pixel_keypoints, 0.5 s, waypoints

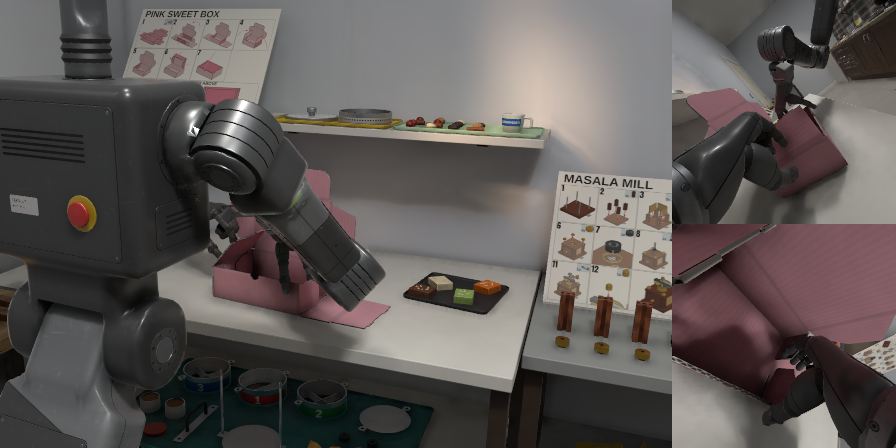R -71 124 1388, 20 98 -5, 56 -7 83, 85, tips 14 -7 124, 24 93 125, 0 93 125, -13 86 122, -27 89 109. L -244 55 1495, 47 88 -2, -75 41 52, 20, tips 15 -21 125, 16 -69 125, 6 -43 74, -10 -40 66, -22 -40 60. Base. Camera 536, 2 -97 -26

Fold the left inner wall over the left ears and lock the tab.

R453504501450594502478584498t501500500i497496500m503499500r500500500l500500500 L382470487390549498406545496t500500500i498493501m500500500r500500500l501501499 B500500500
